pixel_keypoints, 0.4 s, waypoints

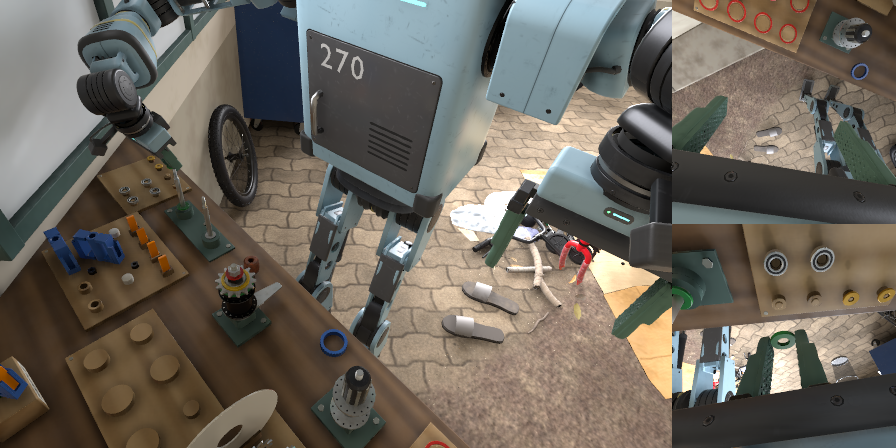R -368 -139 865, 16 45 88, -80 -46 38, 23. L 209 58 366, -8 72 69, -78 -48 40, 110. Base. Camera 1427, 8 -72 -69

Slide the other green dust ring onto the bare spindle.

R328358340366423365358416356 L796443499 B500500500
